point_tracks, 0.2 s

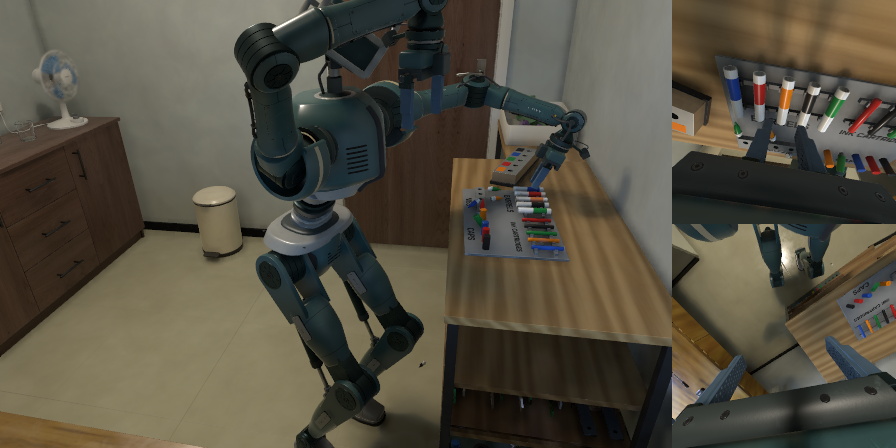R 165 -209 936, 5 89 45, 58 -40 71, 110. L 613 -129 1508, -32 79 52, -28 45 -85, 32. Base. Camera 1486, -5 -89 -45
0: (423.5, 47.2, 0.881)
1: (405.3, 122.0, 0.889)
2: (436.1, 105.7, 0.982)
10: (556.0, 147.1, 1.445)
11: (534.9, 184.3, 1.486)
12: (533.8, 178.0, 1.530)
base: (0.000, 0.000, 0.000)

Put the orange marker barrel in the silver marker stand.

0: (423.5, 47.2, 0.881)
1: (405.3, 121.9, 0.889)
2: (436.0, 105.7, 0.982)
10: (557.3, 153.6, 1.458)
11: (536.5, 190.5, 1.497)
12: (534.2, 183.9, 1.541)
